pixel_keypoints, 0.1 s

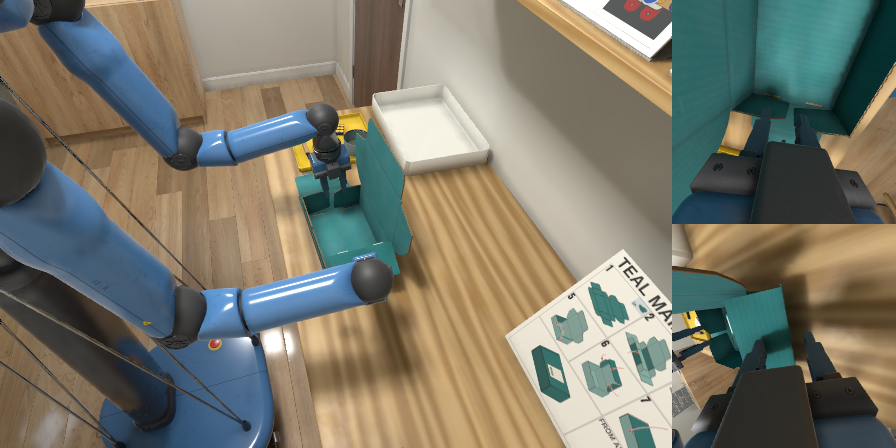R 73 118 934, 6 11 99, 24 96 -12, 55. L -3 -95 1129, 12 63 77, -95 29 -8, 37. Base. Camera 867, -2 -66 -75

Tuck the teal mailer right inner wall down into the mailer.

R531576524526544518533592526 L492401510486456508509446510 B500500500
